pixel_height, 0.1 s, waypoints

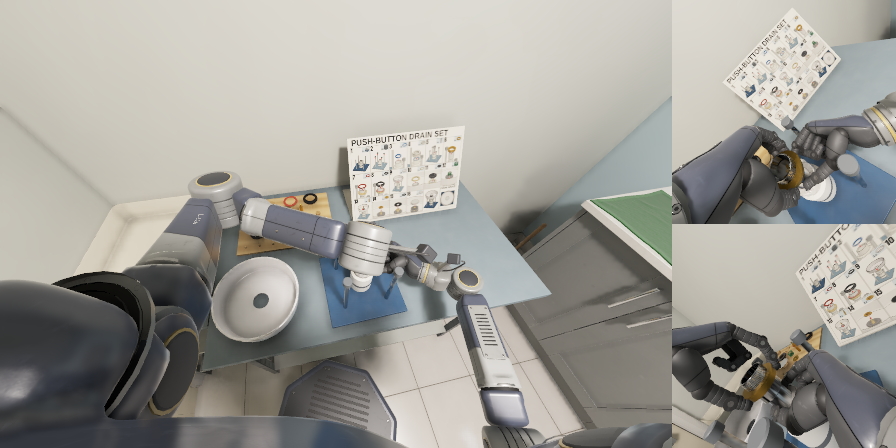R 81 527 288, -97 14 -20, -20 0 98, 14, tips 14 27 124, 16 66 125, 7 45 63, -10 43 56, -22 42 51. L 74 484 285, 0 100 0, -15 0 -99, 45, tips 15 -18 124, 24 -79 125, 6 -78 125, -10 -40 64, -21 -39 57. Base. Head 13 52. Camera 665, 0 79 62, 100 0 0

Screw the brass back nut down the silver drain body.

R366261138500499500487t504538484i506465484m500500499r500500500l501499501 L365254181500541500485t503473493i499517497m500515497r500500497l501500499 B500500500 E500498
